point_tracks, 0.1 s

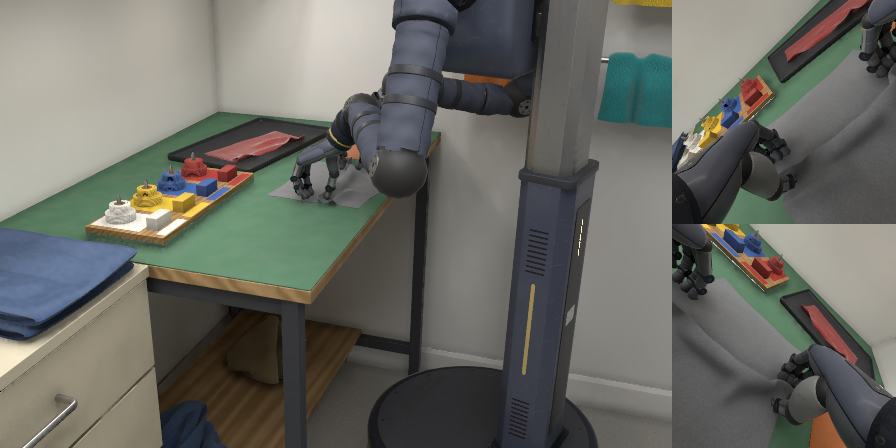R 35 -143 1883, -1 92 38, -98 -9 19, 24, tips 15 29 124, 21 68 125, 4 68 125, -12 67 122, -28 69 110. L -38 -69 1700, -1 92 38, 90 18 -40, 25, tips 15 -28 124, 21 -69 125, 4 -69 125, -12 -67 122, -28 -69 109. Base. Camera 596, 0 -93 -38
0: (350.4, 114.3, 1.837)
1: (358.7, 163.9, 1.879)
2: (340.7, 162.6, 1.887)
3: (0.015, 0.029, 0.124)
4: (0.021, 0.068, 0.125)
5: (0.004, 0.068, 0.125)
6: (-0.012, 0.067, 0.122)
7: (-0.028, 0.069, 0.110)
10: (317.6, 137.7, 1.654)
11: (327.0, 193.0, 1.691)
12: (308.3, 189.6, 1.709)
13: (0.015, -0.028, 0.124)
14: (0.021, -0.069, 0.125)
15: (0.004, -0.069, 0.125)
16: (-0.012, -0.067, 0.122)
17: (-0.028, -0.069, 0.109)
base: (0.000, 0.000, 0.000)

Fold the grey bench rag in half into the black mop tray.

0: (351.9, 115.8, 1.837)
1: (355.5, 164.9, 1.881)
2: (347.3, 164.4, 1.885)
3: (0.019, 0.060, 0.111)
4: (0.020, 0.051, 0.120)
5: (0.004, 0.059, 0.122)
6: (-0.012, 0.063, 0.122)
7: (-0.028, 0.065, 0.110)
10: (319.4, 139.3, 1.654)
11: (324.0, 193.7, 1.695)
12: (315.4, 192.2, 1.704)
13: (0.017, -0.049, 0.117)
14: (0.021, -0.057, 0.122)
15: (0.004, -0.062, 0.123)
16: (-0.012, -0.063, 0.122)
17: (-0.027, -0.065, 0.109)
